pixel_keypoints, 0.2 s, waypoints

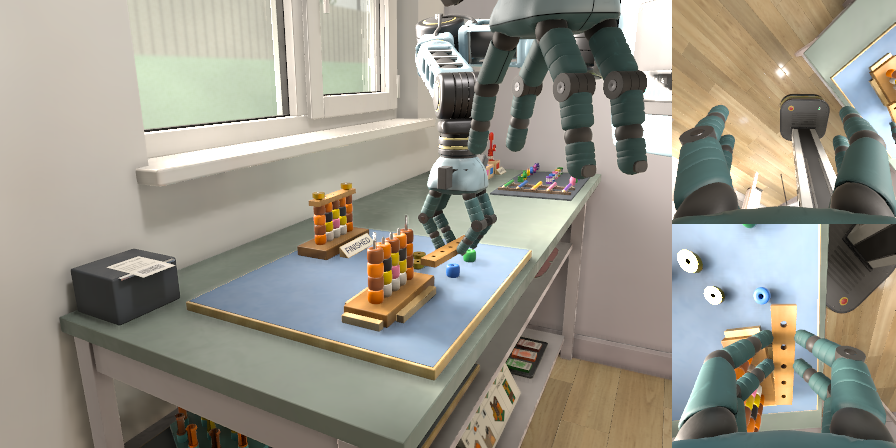R 188 27 800, 4 97 26, 78 13 -61, 20, tips 19 -18 131, 19 18 131, -19 18 131, -19 -18 131. L 155 -59 385, 4 97 26, -23 -24 94, 112, tips 19 66 131, 19 -66 131, -19 -66 131, -19 66 131. Base. Camera 337, -4 -97 -26

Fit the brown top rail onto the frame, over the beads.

R597358472589476467604479479t500504499i500492498m500494497r500507498 L716131500
